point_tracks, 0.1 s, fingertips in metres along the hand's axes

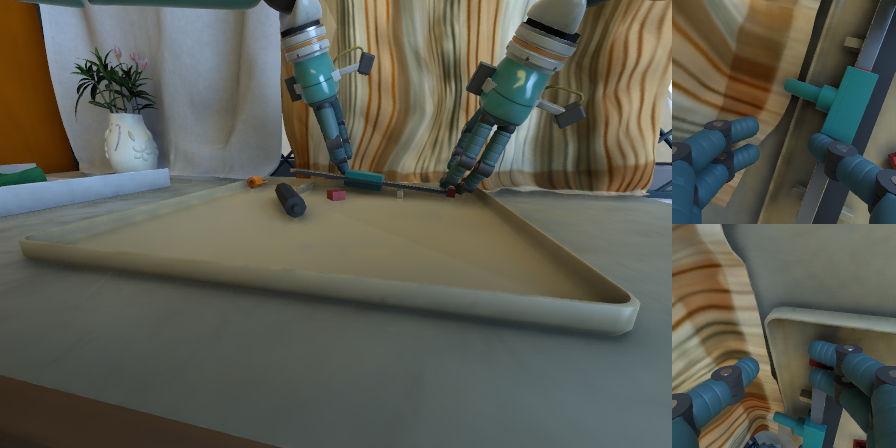R 171 -75 415, -25 67 69, -29 63 -72, 36, tips 0 -27 146, 12 26 146, -12 26 147. L 8 -106 463, 30 80 52, 4 54 -84, 36, tips 0 26 145, 12 -26 146, -12 -26 146. Base. Head 0 16. Camera 82, 0 -96 -28
0: (511.4, 86.8, 0.332)
1: (454.5, 161.1, 0.435)
2: (454.9, 181.0, 0.395)
3 thumb: (0.000, -0.027, 0.146)
4 index: (0.012, 0.026, 0.146)
5 middle: (-0.012, 0.026, 0.147)
10: (315.1, 77.0, 0.401)
11: (341.1, 163.1, 0.440)
12: (339.2, 151.1, 0.487)
13 thumb: (0.000, 0.026, 0.145)
14 index: (0.012, -0.026, 0.146)
15 middle: (-0.012, -0.026, 0.146)
base: (0.000, 0.000, 0.000)
head: (-0.002, 0.287)

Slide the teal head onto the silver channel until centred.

0: (504.5, 90.3, 0.333)
1: (447.7, 161.5, 0.439)
2: (446.7, 183.9, 0.394)
3 thumb: (0.000, -0.028, 0.146)
4 index: (0.012, 0.032, 0.148)
5 middle: (-0.012, 0.034, 0.149)
10: (322.8, 77.8, 0.397)
11: (350.9, 165.6, 0.429)
12: (347.0, 150.6, 0.488)
13 thumb: (0.000, 0.041, 0.147)
